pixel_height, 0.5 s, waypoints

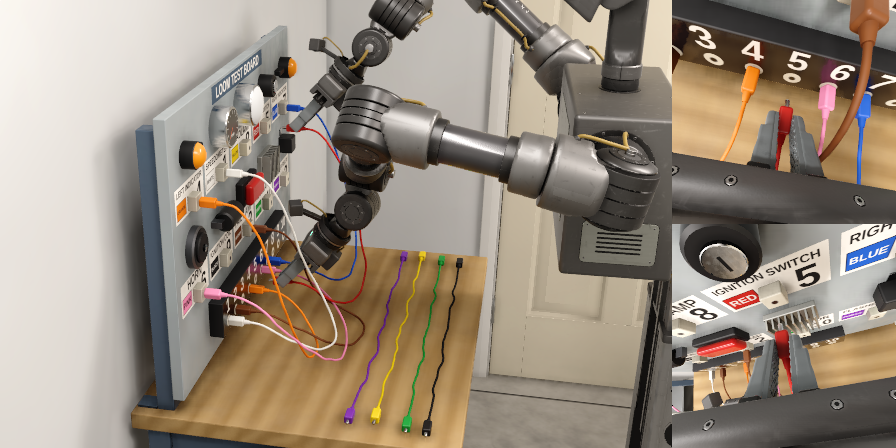R -71 537 1782, -68 73 0, 20 18 96, 13. L -94 791 1621, -65 75 13, 20 0 98, 13. Base. Camera 890, 0 39 92, 100 0 0

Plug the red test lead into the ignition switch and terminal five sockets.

R286122354500500500487 L272275099500500500487 B500500500
